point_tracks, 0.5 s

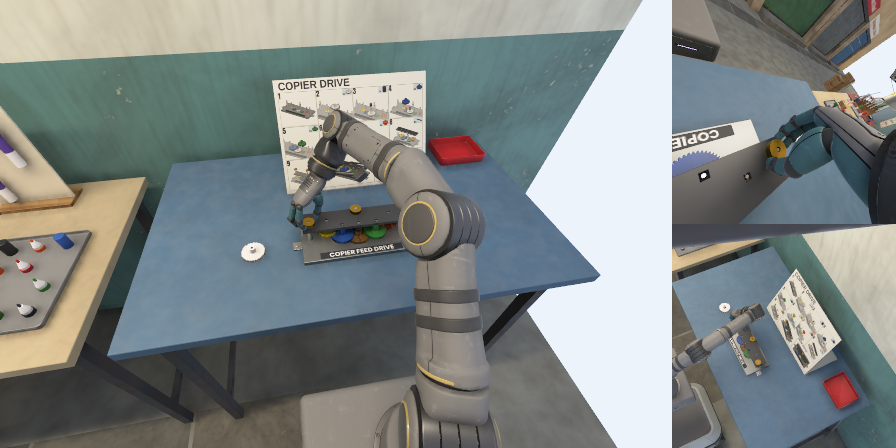R -63 -7 692, 0 69 73, -78 45 -43, 23, tips 12 21 104, 20 57 105, 5 57 105. Base. Head -9 47. Camera 574, 0 -69 -73
0: (303.8, 178.8, 0.605)
1: (315.2, 215.9, 0.701)
2: (299.8, 224.3, 0.682)
3: (0.012, 0.021, 0.104)
4: (0.020, 0.057, 0.105)
5: (0.005, 0.057, 0.105)
base: (0.000, 0.000, 0.000)
head: (-0.161, 0.814)

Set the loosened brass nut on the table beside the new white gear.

0: (303.2, 178.2, 0.603)
1: (317.4, 222.9, 0.683)
2: (297.2, 216.3, 0.697)
3: (0.013, 0.016, 0.104)
4: (0.020, 0.061, 0.105)
5: (0.005, 0.061, 0.105)
